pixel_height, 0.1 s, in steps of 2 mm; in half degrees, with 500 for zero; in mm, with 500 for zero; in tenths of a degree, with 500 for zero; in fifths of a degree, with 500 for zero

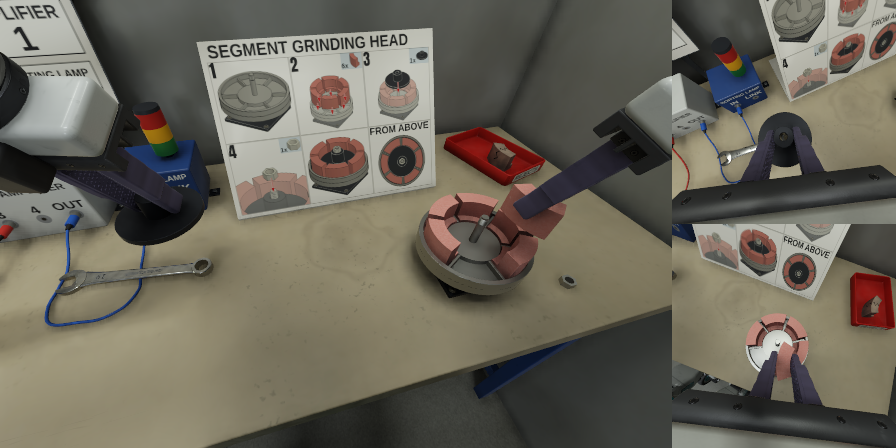R 246 220 252, -17 93 33, 89 0 47, 25. L -221 217 252, 2 89 46, 100 0 -5, 34. Base. Head -3 46. Camera 1227, 0 72 70, 100 0 0

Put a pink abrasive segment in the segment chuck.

R529207504500470500475 L152198506500500500466 B500500500 E499500
